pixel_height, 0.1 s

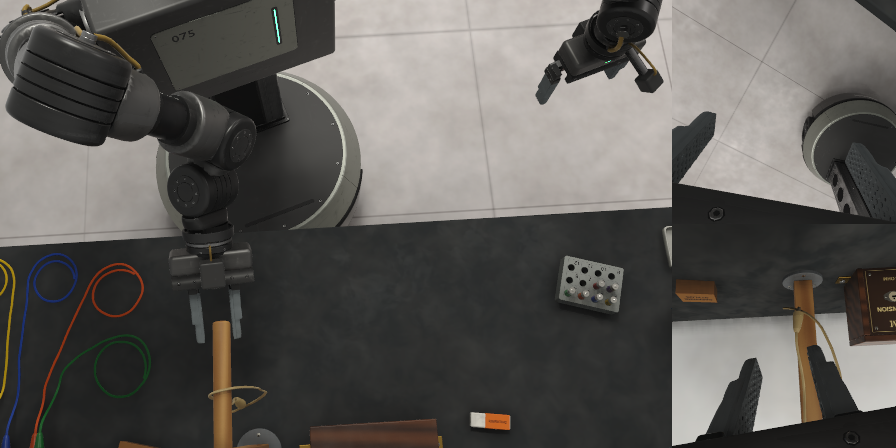R -171 983 135, 6 50 -87, 98 15 15, 40. L 374 975 521, 0 100 0, -93 0 -37, 110. Base. Camera 1135, 0 96 29, 100 0 0

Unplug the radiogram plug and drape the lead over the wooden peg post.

done
